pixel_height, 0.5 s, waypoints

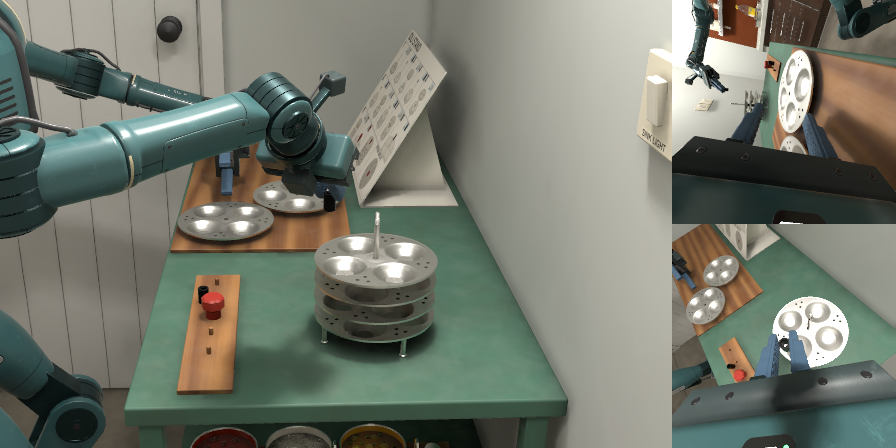R -2 402 1045, 28 70 66, 92 -1 -38, 15. L -198 562 1522, 9 27 -96, -1 96 27, 56. Base. Camera 628, 1 40 92, 100 -2 0

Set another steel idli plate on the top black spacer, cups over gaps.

R372187219500500500486 L227188049500501500500 B500500500
